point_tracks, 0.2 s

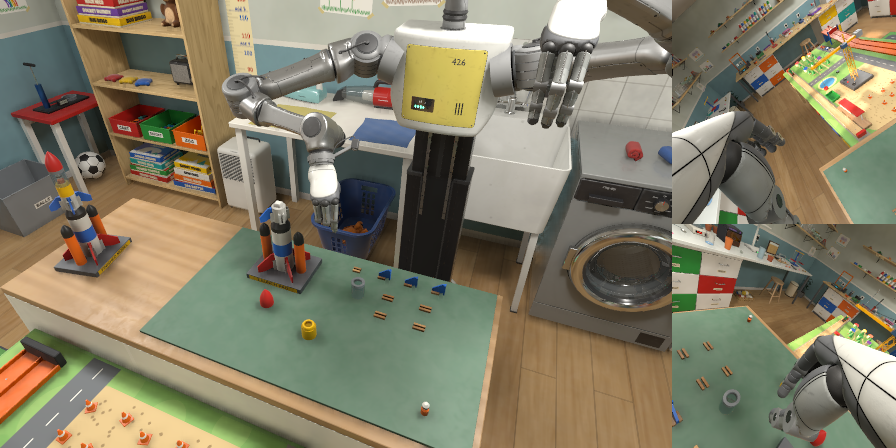R -5 0 1047, 11 83 55, -2 56 -83, 6, tips 16 34 134, 17 66 135, 7 47 80, -11 43 71. L 313 -186 640, 2 80 59, 39 -55 74, 104, tips 9 10 133, 25 -112 135, 6 -113 135, -11 -113 131. Base. Camera 830, -1 -81 -59
0: (327.3, 180.4, 0.981)
1: (333.2, 220.1, 1.058)
2: (333.0, 226.0, 1.036)
3: (0.016, 0.034, 0.134)
4: (0.017, 0.066, 0.135)
5: (0.007, 0.047, 0.080)
6: (-0.011, 0.043, 0.071)
10: (565.6, 13.7, 0.569)
11: (542.5, 87.7, 0.686)
12: (539.8, 115.3, 0.595)
13: (0.009, 0.010, 0.133)
14: (0.025, -0.112, 0.135)
15: (0.006, -0.113, 0.135)
16: (-0.011, -0.113, 0.131)
base: (0.000, 0.000, 0.000)

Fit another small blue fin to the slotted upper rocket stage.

0: (349.1, 192.9, 0.986)
1: (354.0, 231.5, 1.063)
2: (353.2, 237.5, 1.042)
4: (0.017, 0.066, 0.136)
5: (0.007, 0.046, 0.079)
6: (-0.011, 0.043, 0.072)
10: (566.0, 14.2, 0.569)
11: (542.7, 88.2, 0.685)
12: (540.0, 115.8, 0.594)
